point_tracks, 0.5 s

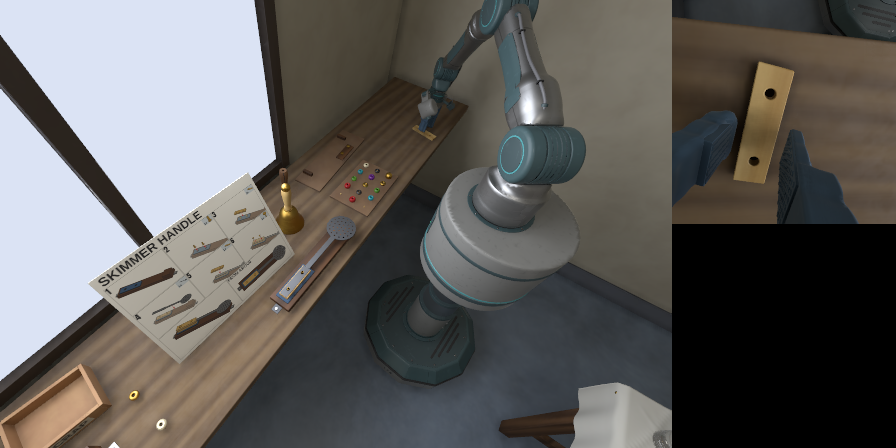R 379 -417 1351, -14 66 74, -72 45 -53, 39. Base. Camera 863, 5 -59 -81
0: (432.5, 100.8, 1.262)
1: (425.9, 125.1, 1.367)
2: (418.2, 128.9, 1.336)
base: (0.000, 0.000, 0.000)

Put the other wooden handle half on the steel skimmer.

0: (431.7, 106.5, 1.284)
1: (425.2, 129.9, 1.389)
2: (418.0, 134.0, 1.356)
